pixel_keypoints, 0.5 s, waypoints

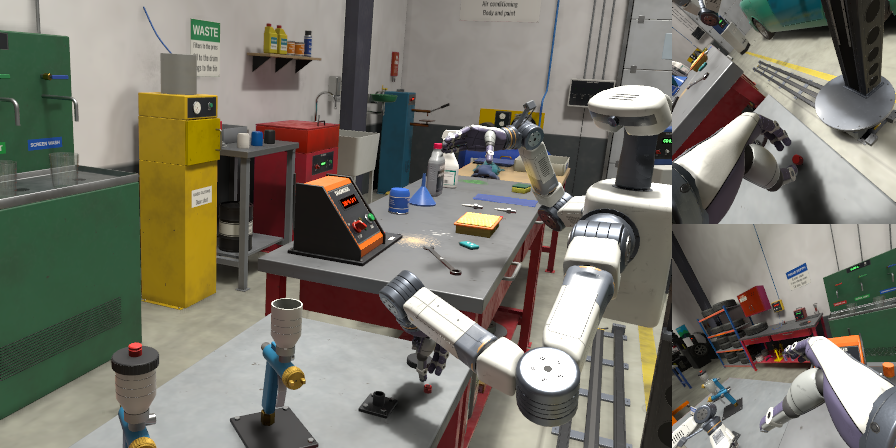R 339 -188 1633, -48 58 -66, -87 -43 25, 96, tips 15 -12 123, 21 106 124, 4 106 125, -13 107 122, -28 104 102. L 197 311 1341, -5 97 24, -64 15 -76, 30, tips 15 -24 124, 23 -69 125, 6 -69 125, -10 -40 66, -22 -39 60. Base. Camera 654, 5 -97 -24

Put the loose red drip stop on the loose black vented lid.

L596659504583745502598732505t500500500i500500500m500500500r500500500l500500500 B500500500
